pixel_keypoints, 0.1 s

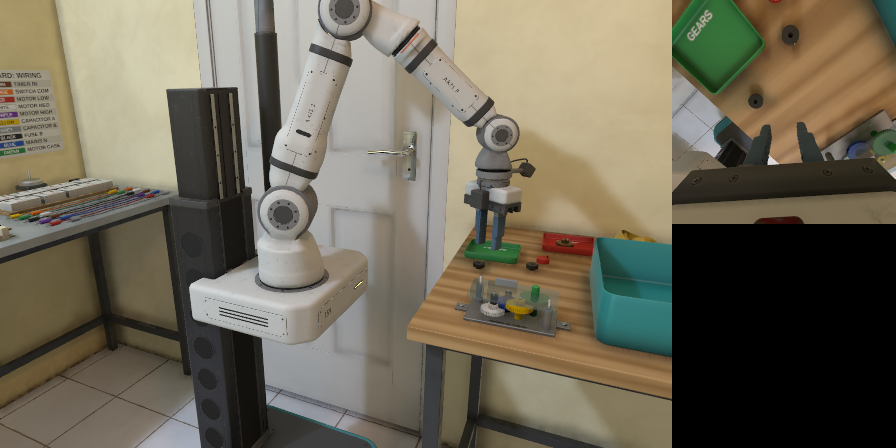R 320 36 990, 2 96 29, 48 25 -84, 33. Base. Camera 1236, -2 -96 -29

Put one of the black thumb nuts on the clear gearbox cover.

R649443545634519539656527549 B500500500
